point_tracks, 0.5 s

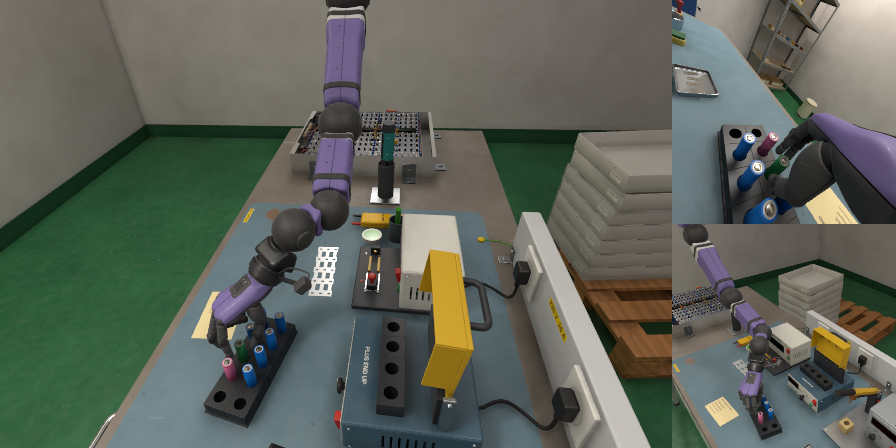R -173 220 701, -2 90 44, -90 18 -41, 28, tips 15 26 122, 24 69 123, 7 70 123, -9 32 78, -18 32 70. Base. Camera 643, -5 -81 -59
0: (233.0, 290.1, 0.649)
1: (252.3, 340.8, 0.711)
2: (225.7, 348.9, 0.691)
3: (0.015, 0.026, 0.122)
4: (0.024, 0.069, 0.123)
5: (0.007, 0.070, 0.123)
6: (-0.009, 0.032, 0.078)
7: (-0.018, 0.032, 0.070)
base: (0.000, 0.000, 0.000)

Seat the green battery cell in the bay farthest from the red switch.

0: (233.1, 290.0, 0.649)
1: (249.4, 341.6, 0.708)
2: (228.9, 347.9, 0.693)
3: (0.015, 0.032, 0.122)
4: (0.024, 0.063, 0.123)
5: (0.006, 0.063, 0.123)
6: (-0.009, 0.031, 0.077)
7: (-0.018, 0.032, 0.071)
